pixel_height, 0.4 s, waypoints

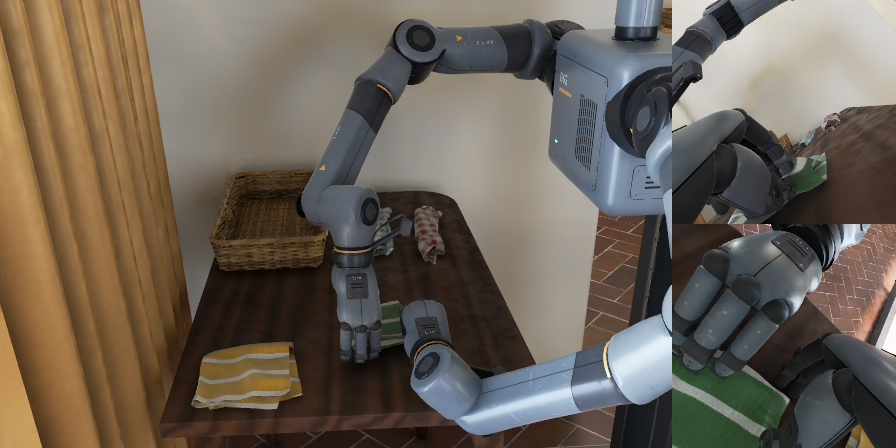R 19 615 950, -7 91 42, 7 42 -90, 45, tips 17 16 124, 26 78 125, 6 77 124, -15 78 121. L 122 620 957, -5 70 71, 6 71 -70, 0, tips 16 -43 122, 25 -60 124, 6 -59 126, -13 -54 121. Base. Camera 648, -2 40 92, 100 4 0

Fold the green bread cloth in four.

R362331039500500500499t500500500i500501499m500500501r500500500 L424333028t505475488i499514494m500511495r500500500 B500500500
